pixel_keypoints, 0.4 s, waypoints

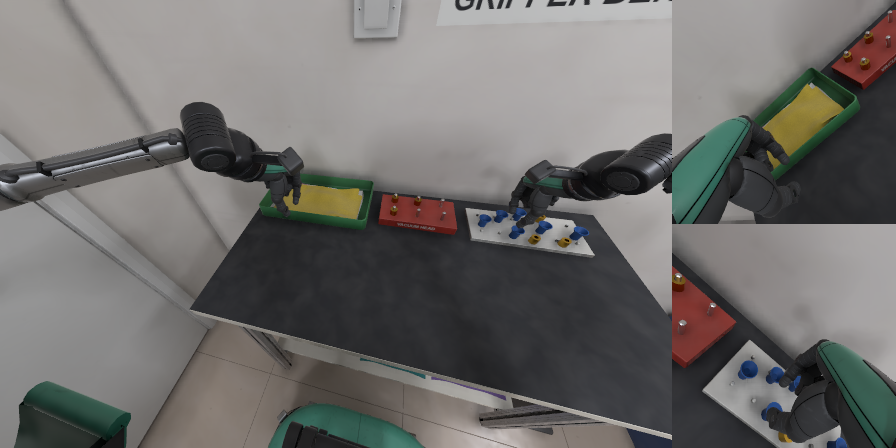R 407 -19 503, 5 69 73, 13 -73 68, 16, tips 15 25 124, 15 68 125, 6 44 74, -10 41 66, -21 39 60. L -96 -41 480, 5 69 73, -36 69 -63, 12, tips 15 -27 124, 15 -66 126, 6 -43 74, -10 -40 66, -21 -39 60. Base. Head 14 35. Camera 446, -5 -68 -73

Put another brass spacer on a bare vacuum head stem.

R747440479710513485702499477t500500500i500500500m500500499r500500500l501500499 L441394500450478496459462504t500500500i500500499m500500500r500500499l500500500 B500500500
